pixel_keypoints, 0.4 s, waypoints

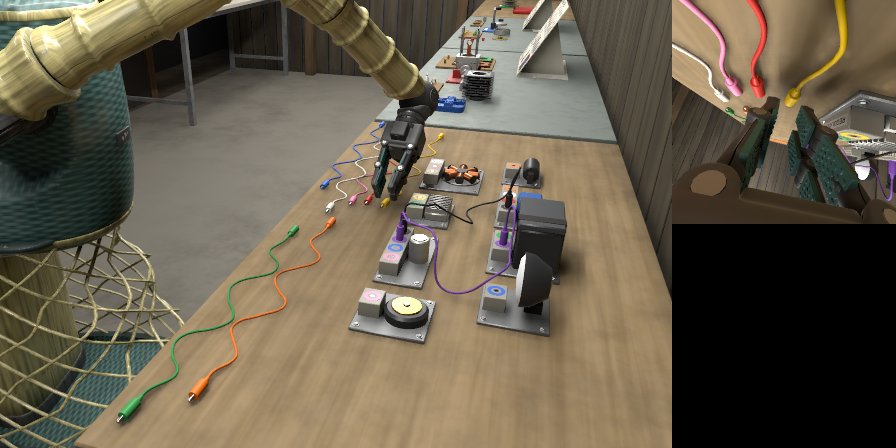R 102 -77 1195, -34 84 -42, 91 19 -37, 22. Base. Camera 501, 0 -90 -44

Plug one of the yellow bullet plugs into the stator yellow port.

R566382504544450501553452508
